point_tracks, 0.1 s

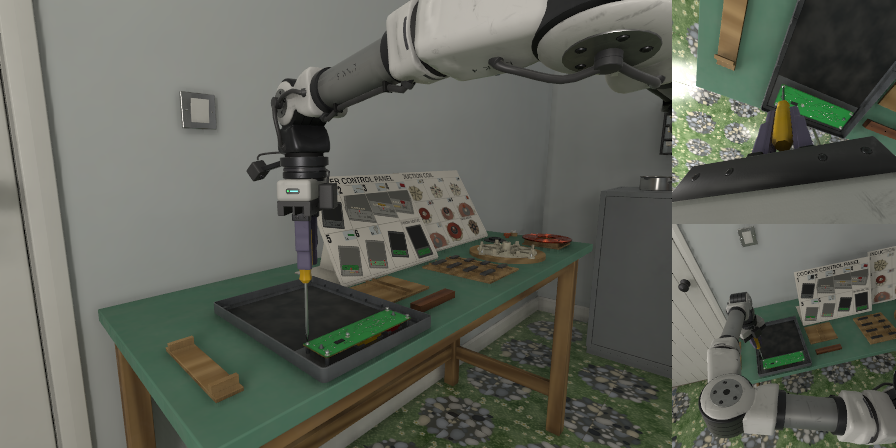R -43 53 561, 2 99 17, 21 -17 96, 19. Base. Camera 299, -2 -99 -16
0: (304.0, 177.8, 0.541)
1: (302.7, 261.3, 0.542)
2: (310.1, 254.6, 0.580)
base: (0.000, 0.000, 0.000)

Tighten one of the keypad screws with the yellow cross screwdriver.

0: (304.1, 177.7, 0.542)
1: (306.6, 260.2, 0.548)
2: (306.4, 255.2, 0.577)
